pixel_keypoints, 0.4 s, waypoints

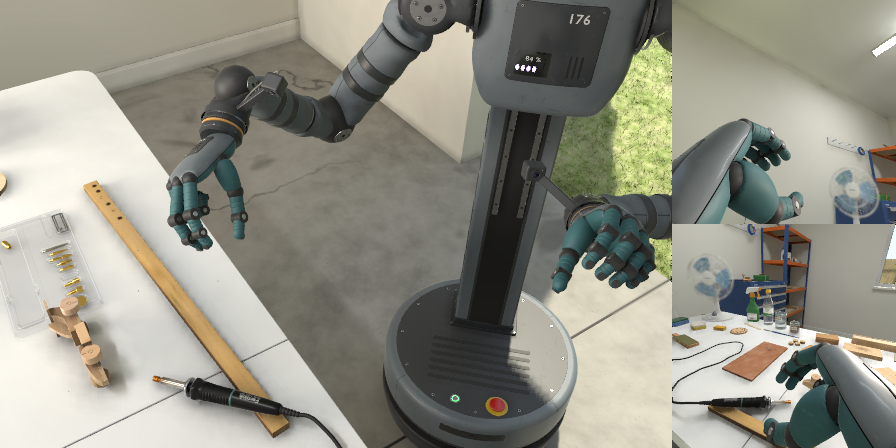R -151 14 896, 26 96 3, -68 21 -70, 42, tips 15 18 124, 24 75 125, 6 75 125, -10 40 66, -21 39 60. L 258 52 737, -56 60 -56, -37 43 82, 40, tips 15 -20 124, 21 -75 125, 4 -76 125, -12 -77 122, -27 -79 109. Camera 771, 0 -74 -67

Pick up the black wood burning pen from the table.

R353500401387614458355653444t500500500i500500501m500501501r499500500l500499500 L704450543703590528719535533t500503500i500499500m500501500r500501500l500501500
